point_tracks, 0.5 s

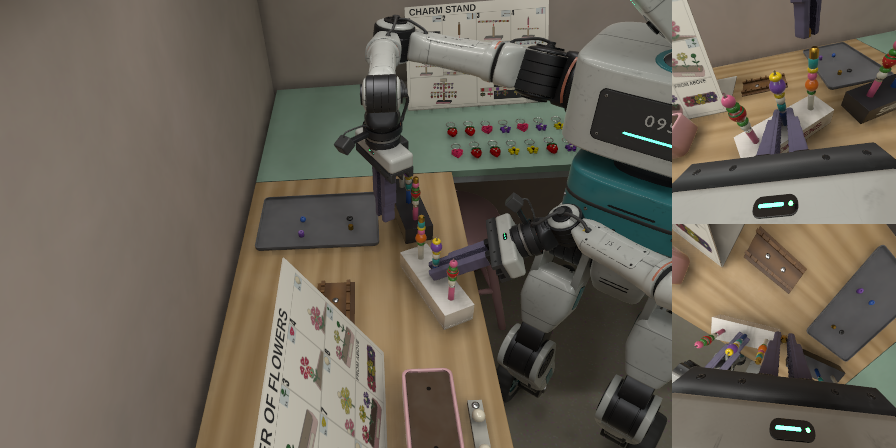R 98 -24 1077, 8 75 66, -45 -56 69, 13. L 201 91 1084, -83 35 44, 12 -66 74, 11. Base. Camera 864, -9 -75 -66
0: (382.6, 160.9, 0.998)
1: (388.5, 215.2, 1.066)
2: (380.0, 206.3, 1.089)
10: (493.0, 249.3, 1.031)
11: (435.4, 263.2, 1.096)
12: (435.6, 274.5, 1.073)
base: (0.000, 0.000, 0.000)

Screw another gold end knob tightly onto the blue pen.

0: (411.2, 163.2, 0.953)
1: (418.0, 217.4, 1.025)
2: (403.4, 212.7, 1.039)
10: (493.0, 249.3, 1.031)
11: (435.4, 263.6, 1.095)
12: (435.7, 274.1, 1.074)
